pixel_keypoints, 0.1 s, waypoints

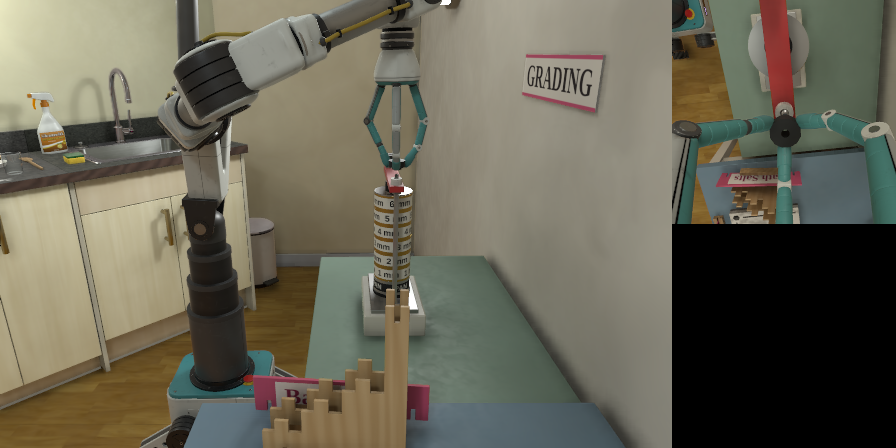R 115 -118 941, 3 95 32, 79 17 -58, 25, tips 0 -18 198, 17 10 199, -16 10 199. Base. Camera 569, -2 -95 -33

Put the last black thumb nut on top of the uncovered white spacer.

R560315511552409506566411515t500514496i478489491m519490493 B500500500
